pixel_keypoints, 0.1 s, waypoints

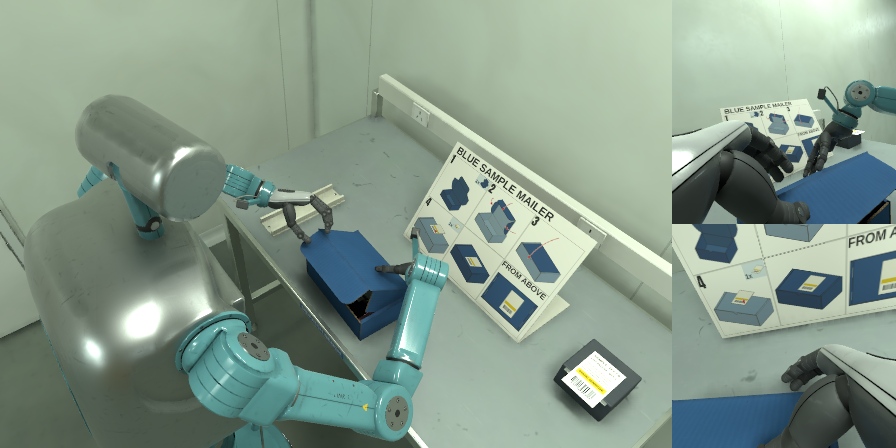R 143 121 1261, -62 5 78, 76 28 59, 87, tips 17 -4 124, 21 98 125, 4 97 125. L -45 21 1233, 49 86 13, -87 49 4, 36, tips 15 -21 124, 21 -72 126, 4 -72 125. Base. Camera 1093, 0 -69 -72

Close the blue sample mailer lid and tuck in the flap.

R596576500543567502572580498t495501500i500500500m500501500 L468486448480567443504546453t500499500i500501500m500501500 B500500500
